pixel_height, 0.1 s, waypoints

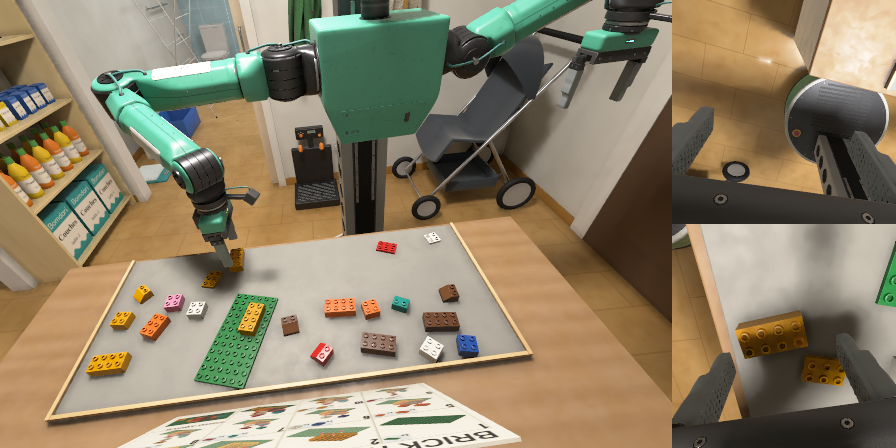R -285 496 519, 1 100 -1, 15 -1 -99, 82. L 515 247 656, 0 100 0, -99 0 -17, 110. Base. Camera 567, -4 65 76, 100 7 0

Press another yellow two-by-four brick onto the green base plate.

R229246065501498500500 L590097320 B500500500
